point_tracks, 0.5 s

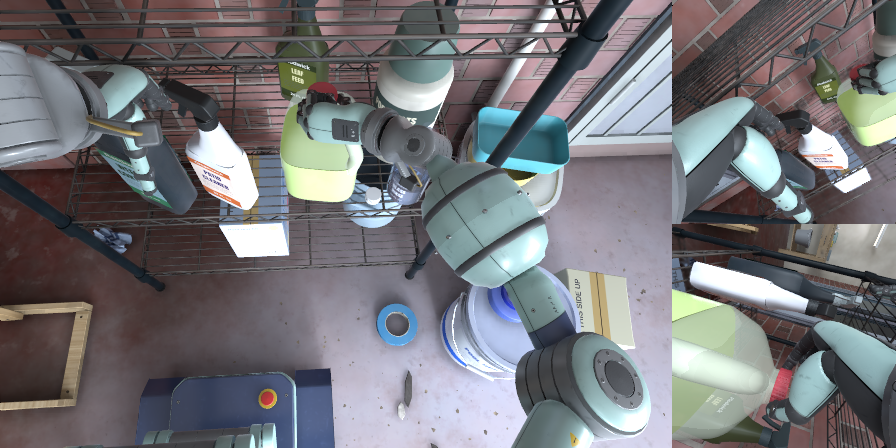R -22 -200 667, -19 -67 72, -98 16 -11, 27, tips 15 17 124, 15 73 125, 6 44 68, -10 40 60. L -217 -98 483, -4 39 92, 6 92 -38, 96, tips 15 12 123, 21 -106 124, 4 -106 125, -13 -107 122. Camera 793, 4 -39 -92
0: (335.5, 139.5, 0.581)
1: (335.3, 99.6, 0.670)
2: (307.3, 103.4, 0.665)
3: (0.015, 0.017, 0.124)
4: (0.015, 0.073, 0.125)
5: (0.006, 0.044, 0.068)
6: (-0.010, 0.040, 0.060)
10: (103.9, 66.2, 0.373)
11: (147.3, 183.8, 0.461)
12: (158.4, 101.7, 0.505)
13: (0.015, 0.012, 0.123)
14: (0.021, -0.106, 0.124)
15: (0.004, -0.106, 0.125)
16: (-0.013, -0.107, 0.122)

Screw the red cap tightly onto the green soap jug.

0: (319.1, 140.0, 0.580)
1: (329.8, 101.2, 0.668)
2: (310.5, 100.7, 0.667)
3: (0.020, 0.061, 0.108)
4: (0.022, 0.031, 0.107)
5: (0.006, 0.044, 0.064)
6: (-0.010, 0.042, 0.057)
10: (104.0, 66.2, 0.373)
11: (147.3, 183.7, 0.462)
12: (158.4, 101.7, 0.506)
